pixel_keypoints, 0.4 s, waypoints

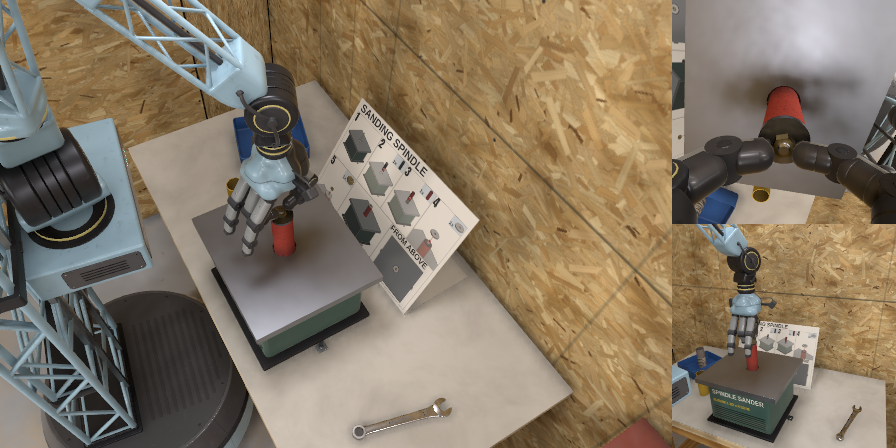R -105 -24 1077, -2 58 81, -78 50 -38, 13, tips 0 -20 158, 30 95 176, 0 17 160, -30 95 176. Camera 1183, 2 -58 -81

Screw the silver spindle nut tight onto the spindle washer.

R441418499448467505442494493t500497500i500523486m500506500r500521487
